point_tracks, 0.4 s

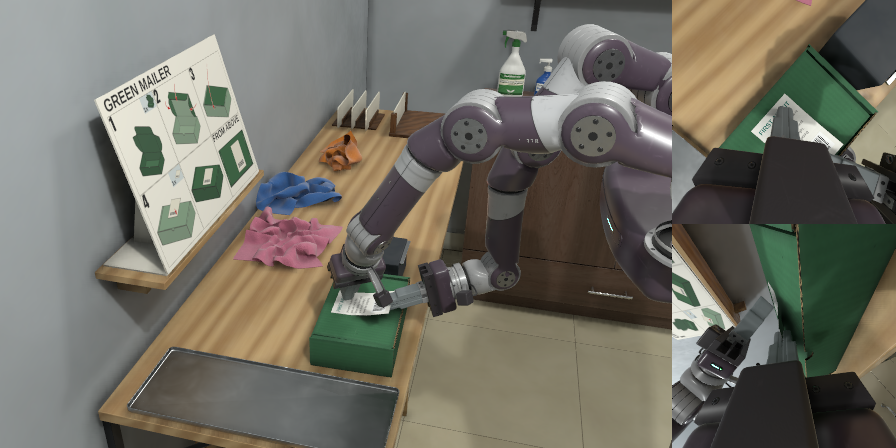R 104 151 1287, -96 28 2, 26 87 41, 0. L 22 133 1306, -16 53 83, 95 -16 29, 0. Base. Camera 841, 0 -87 -49
0: (447.7, 283.4, 1.286)
1: (387.1, 296.5, 1.283)
2: (389.5, 305.1, 1.292)
10: (357.8, 260.5, 1.207)
11: (351.0, 289.2, 1.309)
12: (341.5, 291.1, 1.304)
base: (0.000, 0.000, 0.000)

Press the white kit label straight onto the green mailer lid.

0: (447.6, 283.5, 1.285)
1: (387.1, 296.7, 1.283)
2: (389.5, 305.1, 1.291)
10: (357.9, 264.3, 1.210)
11: (350.8, 292.5, 1.313)
12: (341.3, 294.4, 1.307)
